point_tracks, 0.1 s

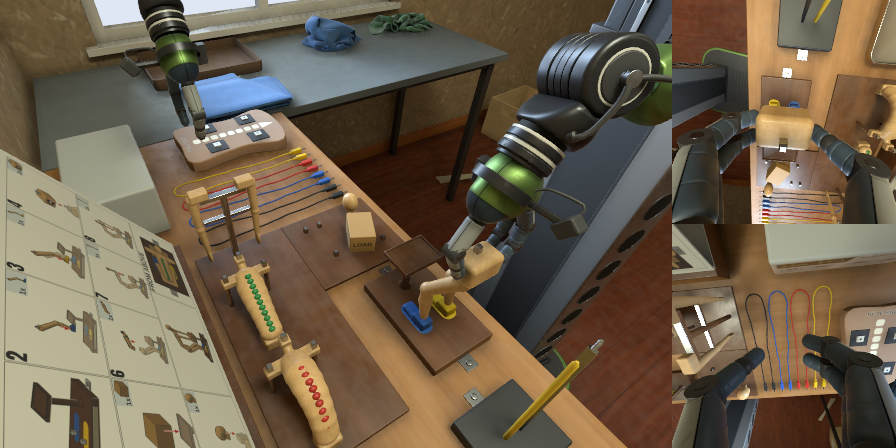R -257 -183 698, -1 72 69, -52 -59 61, 41, tips 0 -30 145, 12 28 146, -12 28 146. L 184 44 493, 0 72 69, -86 36 -37, 52, tips 0 35 144, 12 -34 146, -12 -34 146. Base. Camera 558, 2 -72 -69
0: (175.9, 54.6, 0.615)
1: (198.9, 129.8, 0.679)
2: (189.0, 115.3, 0.717)
3: (0.000, -0.030, 0.145)
4: (0.012, 0.028, 0.146)
5: (-0.012, 0.028, 0.146)
10: (506.9, 183.7, 0.410)
11: (457.3, 268.7, 0.480)
12: (497.2, 246.8, 0.507)
13: (0.000, 0.035, 0.144)
14: (0.012, -0.034, 0.146)
15: (-0.012, -0.034, 0.146)
base: (0.000, 0.000, 0.000)

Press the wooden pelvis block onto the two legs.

0: (175.8, 54.6, 0.615)
1: (198.9, 129.7, 0.679)
2: (188.9, 115.2, 0.717)
10: (505.7, 187.0, 0.413)
11: (461.0, 268.6, 0.486)
12: (492.3, 251.3, 0.507)
13: (0.000, 0.005, 0.136)
14: (0.012, -0.008, 0.139)
15: (-0.012, -0.008, 0.139)
